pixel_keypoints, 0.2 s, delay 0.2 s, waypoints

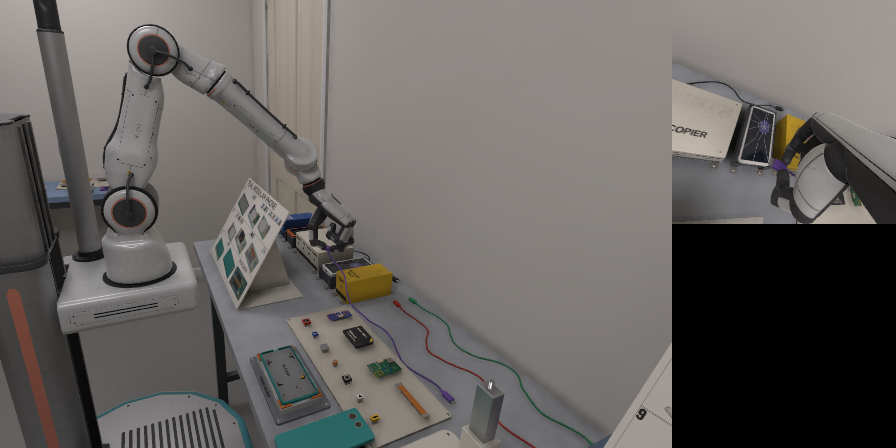R -25 83 1167, -22 94 26, 97 20 11, 2, tips 24 50 154, 26 81 156, 9 64 89, -15 61 80, -31 60 72. Base. Camera 590, 4 -94 -33

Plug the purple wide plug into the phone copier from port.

R484475551479532547483532546t501510495i501491495m500499501r500500500l501500500 B500500500
